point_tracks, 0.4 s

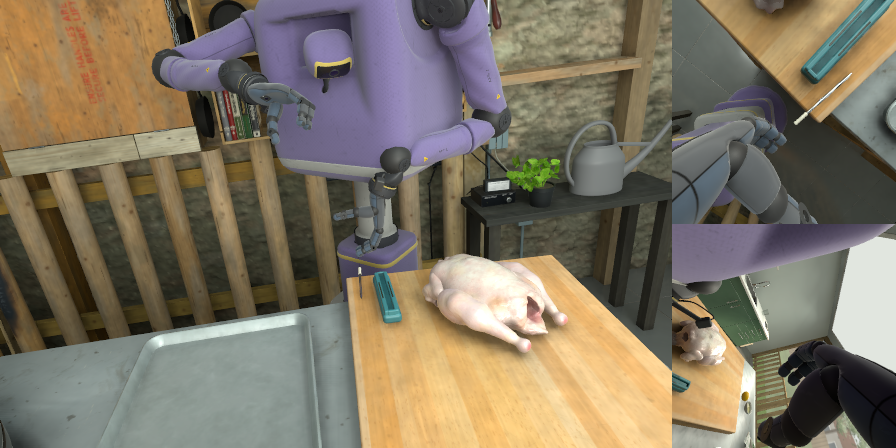R -89 -180 854, 19 92 -34, 81 -34 -47, 55, tips 17 5 105, 26 76 106, 7 76 106. L 32 22 1045, -85 47 23, -52 -78 -33, 83, tips 17 11 104, 26 -92 106, 7 -92 106. Camera 1448, -11 -91 -39
0: (279.1, 77.7, 0.894)
1: (273.5, 137.2, 0.871)
2: (303.5, 120.0, 0.836)
3: (0.017, 0.005, 0.105)
4: (0.026, 0.076, 0.106)
5: (0.007, 0.076, 0.106)
10: (394.1, 207.9, 1.018)
11: (337.4, 215.3, 1.028)
12: (360.0, 249.3, 1.063)
13: (0.017, 0.011, 0.104)
14: (0.026, -0.092, 0.106)
15: (0.007, -0.092, 0.106)

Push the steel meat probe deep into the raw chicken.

0: (279.4, 77.8, 0.894)
1: (273.8, 137.3, 0.871)
2: (303.8, 120.2, 0.836)
5: (0.007, 0.076, 0.107)
10: (394.2, 226.0, 1.038)
11: (338.6, 232.8, 1.048)
12: (360.5, 265.8, 1.083)
